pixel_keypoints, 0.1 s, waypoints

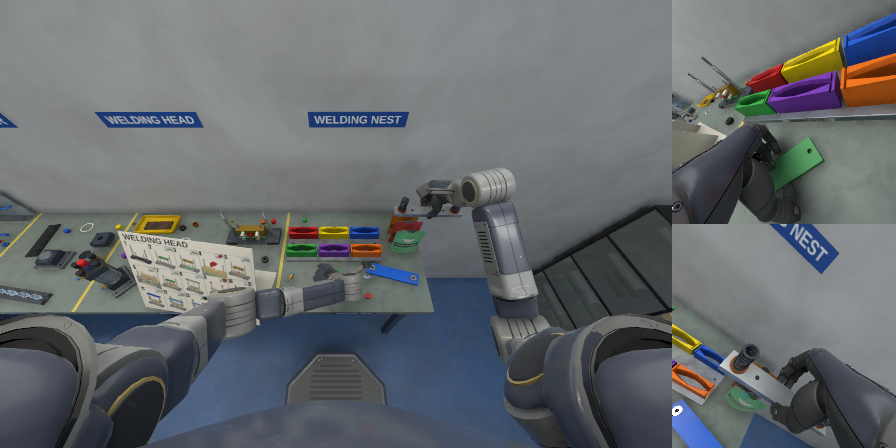R 271 -42 660, 0 58 82, 0 -82 58, 25, tips 15 27 124, 23 66 125, 6 66 125, -10 43 56, -22 42 51. L -24 218 851, 0 58 82, 66 61 -43, 30, tips 16 -16 107, 16 -78 107, 6 -44 74, -10 -40 66, -22 -39 60. Base. Head 0 54. Camera 821, 0 -58 -81

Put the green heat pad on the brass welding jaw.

R606433498591483505589472492t501521493i499490497m499490496r500500500l500500500 L492565507497592506489578506t500500500i500500500m500500501l500500500 B500499500 E500497
